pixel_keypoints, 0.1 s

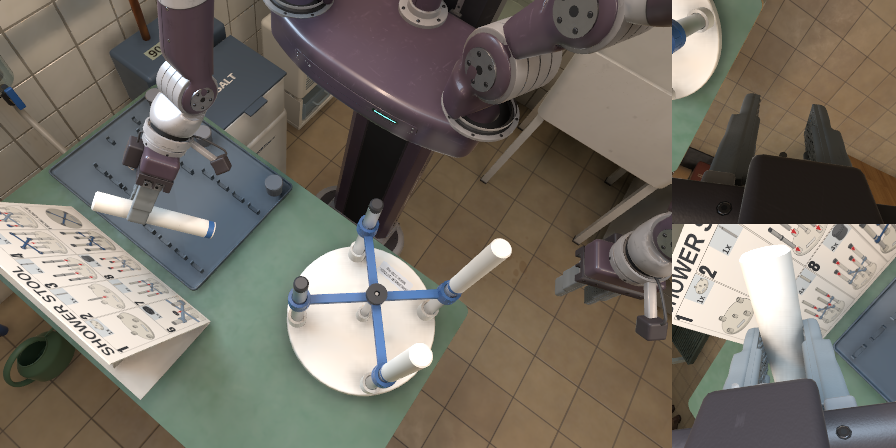R -316 -25 721, -50 74 44, -27 -62 74, 29. L 374 102 698, -10 42 90, 96 27 -2, 36. Base. Camera 968, 10 -42 -90

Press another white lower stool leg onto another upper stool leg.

R354384478325490469322480440 B500500500
